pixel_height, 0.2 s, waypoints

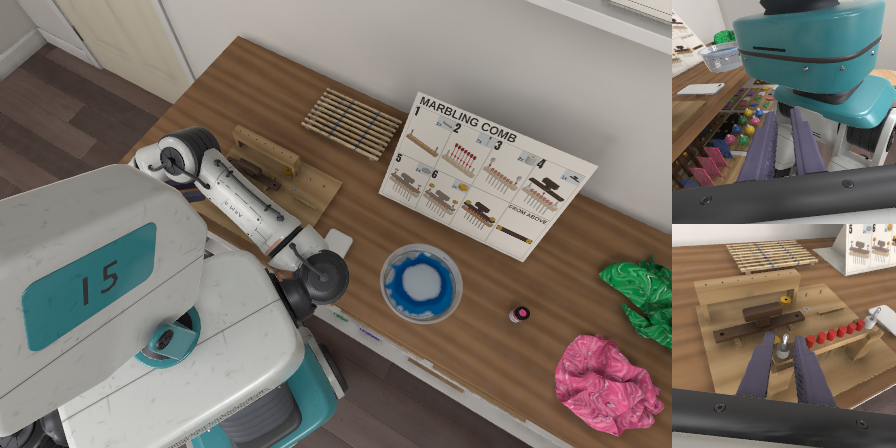R -309 887 480, 75 50 43, 49 0 -87, 23. L -428 899 165, 93 25 -26, -27 -1 -96, 17. Base. Camera 993, 0 92 39, 100 0 0

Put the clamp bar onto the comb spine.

R213186106499499500500 L145312094500500500500 B500500500
